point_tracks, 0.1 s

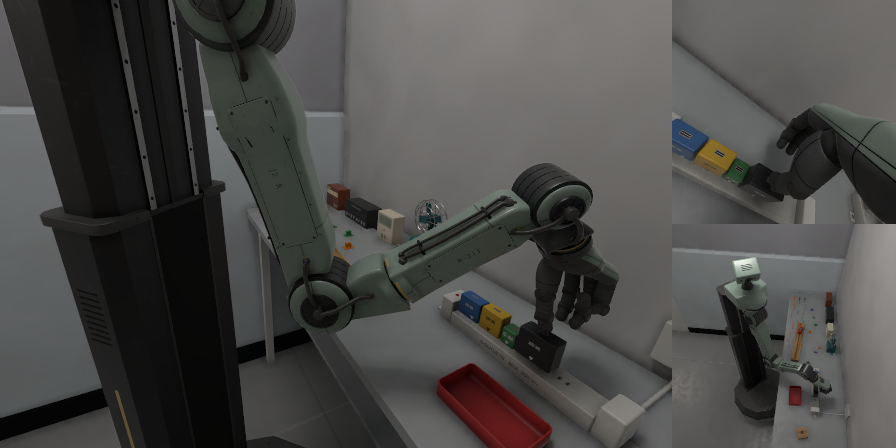R 381 164 543, 0 96 30, 92 -12 38, 40, tips 19 27 148, 31 86 150, 8 86 150, -13 48 80. Base. Camera 1287, 3 -93 -36
0: (572.5, 253.6, 0.507)
1: (545.2, 322.5, 0.531)
2: (567.9, 314.4, 0.554)
3: (0.019, 0.027, 0.148)
4: (0.031, 0.086, 0.150)
5: (0.008, 0.086, 0.150)
6: (-0.013, 0.048, 0.080)
base: (0.000, 0.000, 0.000)

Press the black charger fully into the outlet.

0: (567.4, 264.9, 0.515)
1: (540.5, 332.3, 0.539)
2: (563.2, 323.8, 0.562)
3: (0.019, 0.026, 0.149)
5: (0.008, 0.087, 0.150)
6: (-0.013, 0.048, 0.079)
